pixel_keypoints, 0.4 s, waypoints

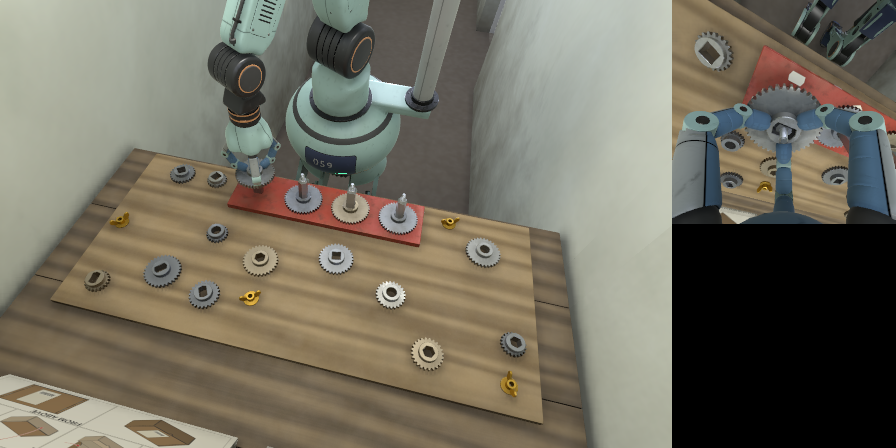R -179 -114 872, -4 60 80, 96 24 -13, 29, tips 0 -23 132, 20 12 132, -18 10 132. Base. Camera 730, 3 -59 -81

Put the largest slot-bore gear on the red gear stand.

R415386549415442543429447545t500513492i480489485m519490486 B500500500
